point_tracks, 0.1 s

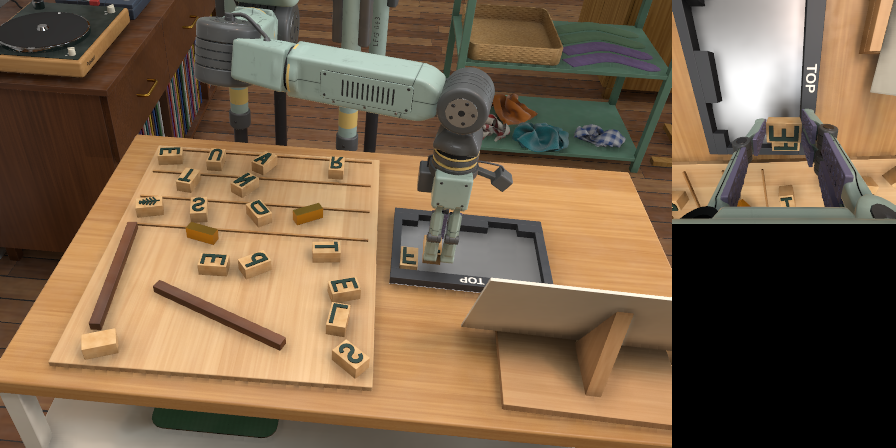R 162 25 1017, -4 76 65, -12 64 -76, 44. Base. Camera 728, 3 -77 -64
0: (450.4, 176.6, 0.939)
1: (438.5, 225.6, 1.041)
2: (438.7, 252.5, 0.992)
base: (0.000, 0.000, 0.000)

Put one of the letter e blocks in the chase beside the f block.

0: (448.5, 184.7, 0.948)
1: (436.9, 233.6, 1.047)
2: (437.0, 258.2, 1.003)
